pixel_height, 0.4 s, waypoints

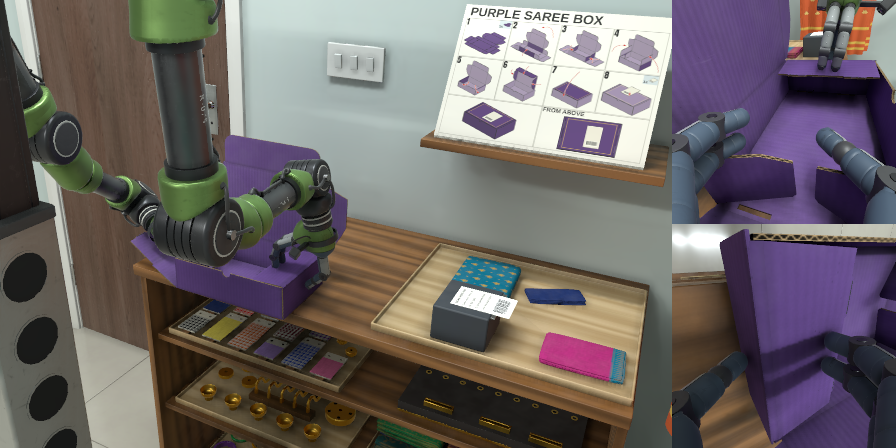R -71 646 1201, -37 87 32, -82 -47 33, 63, tips 0 -40 146, 12 41 146, -12 39 147. L -259 636 1319, 97 21 -14, -18 16 -97, 57, tips 0 36 145, 12 -37 146, -12 -40 146. Base. Camera 715, 1 41 91, 100 -3 0

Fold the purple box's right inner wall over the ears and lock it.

R294277050487504472487t500509499i500493500m500493499 L214243074499500500501t500502500i500500500m500502501 B500500500
